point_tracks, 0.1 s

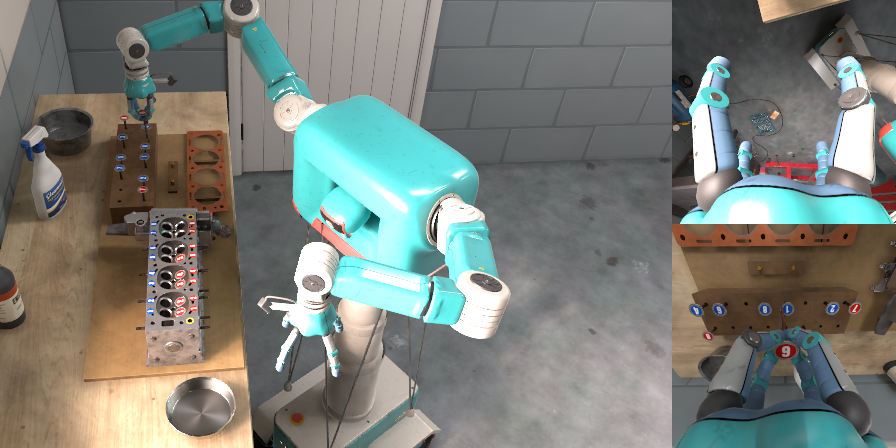R -523 -295 2024, -4 74 67, -60 52 -61, 2, tips 0 -6 122, 6 0 123, 0 9 122, -7 0 122. L -48 232 1412, -7 73 68, -66 -55 51, 126, tips 0 73 123, 73 0 123, 0 -73 123, -73 0 123. Base. Camera 1441, 8 -73 -68
0: (136.8, 76.0, 1.943)
1: (145.9, 112.8, 2.031)
2: (139.9, 116.3, 2.017)
3: (0.000, -0.006, 0.122)
4: (0.006, 0.000, 0.123)
5: (0.000, 0.009, 0.122)
6: (-0.007, 0.000, 0.122)
10: (313.1, 303.6, 1.330)
11: (285.5, 321.6, 1.449)
12: (335.1, 370.1, 1.374)
13: (0.000, 0.073, 0.123)
14: (0.073, 0.000, 0.123)
15: (0.000, -0.073, 0.123)
16: (-0.073, 0.000, 0.123)
base: (0.000, 0.000, 0.000)

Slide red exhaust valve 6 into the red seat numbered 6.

0: (136.3, 88.0, 1.900)
1: (147.1, 125.5, 1.986)
2: (141.4, 128.9, 1.974)
3: (0.000, 0.008, 0.113)
4: (-0.018, 0.000, 0.105)
5: (0.000, -0.012, 0.108)
6: (0.016, 0.000, 0.106)
10: (313.0, 303.8, 1.330)
11: (285.4, 321.7, 1.449)
12: (335.0, 370.3, 1.374)
